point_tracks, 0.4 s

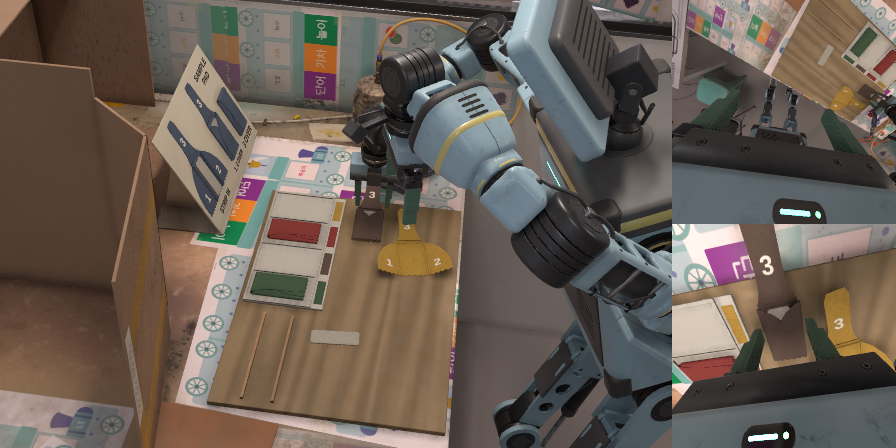R 85 -54 2252, -3 76 65, 99 9 -5, 57. L 100 -50 1480, -3 76 65, -16 -65 74, 110. Base. Camera 2251, 3 -76 -65
0: (374.8, 158.3, 2.175)
1: (355.2, 198.3, 2.254)
2: (388.3, 201.2, 2.250)
10: (406.0, 125.9, 1.402)
11: (391.5, 164.8, 1.529)
12: (409.2, 217.8, 1.432)
base: (0.000, 0.000, 0.000)

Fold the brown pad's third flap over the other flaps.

0: (375.6, 142.5, 2.241)
1: (356.4, 181.4, 2.322)
2: (388.4, 184.8, 2.316)
10: (406.1, 125.8, 1.402)
11: (391.6, 164.7, 1.529)
12: (409.3, 217.7, 1.432)
